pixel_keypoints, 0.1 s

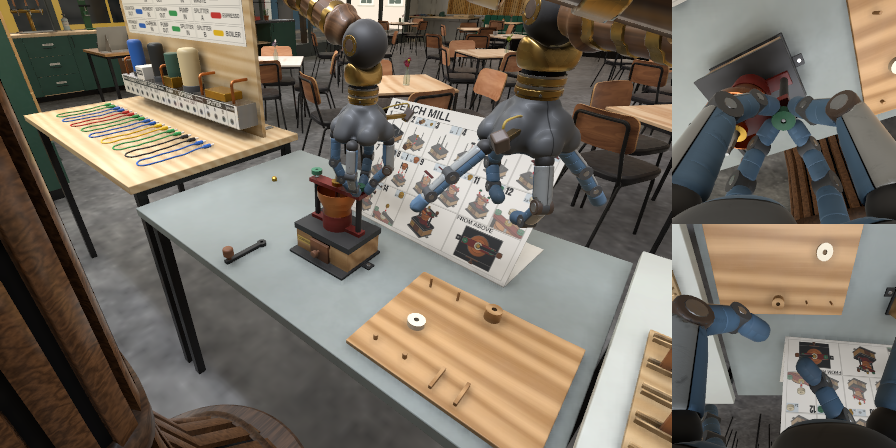R 273 -20 600, 0 85 52, -6 -52 85, 46, tips 0 -33 163, 146 0 158, 0 33 163, -146 0 158. L 52 -85 825, 0 85 52, 93 19 -31, 20, tips 0 20 179, 20 0 179, 0 -20 179, -20 -1 179. Base. Camera 1343, 0 -85 -52

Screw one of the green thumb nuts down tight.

R687372500678497496658465503t500500500i500500500m500500500r501500501 L524360499528441502517438496t500495497i493499496m500507496r506500496 B500500500
